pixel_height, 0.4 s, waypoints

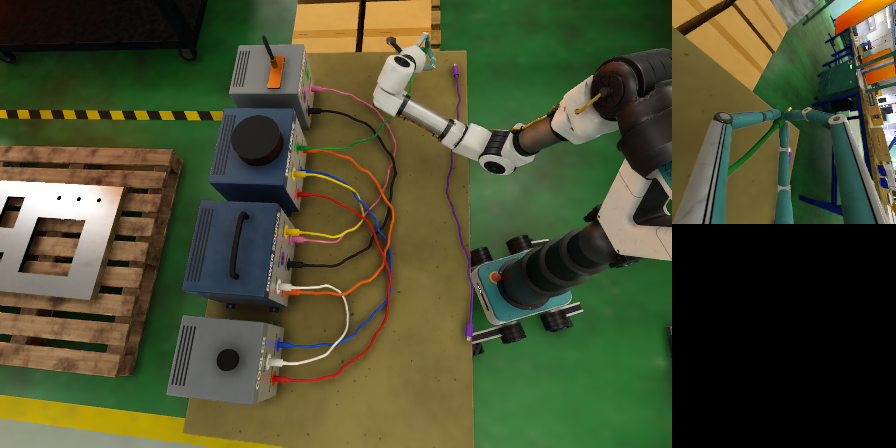R 171 1013 929, 38 53 75, 89 -43 -15, 9, tips 0 -13 198, 6 4 197, -12 7 199. Base. Camera 1089, -11 94 32, 99 12 0

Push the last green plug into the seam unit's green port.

R402053090498443501491t499508497i498499499m511488494 B500500500
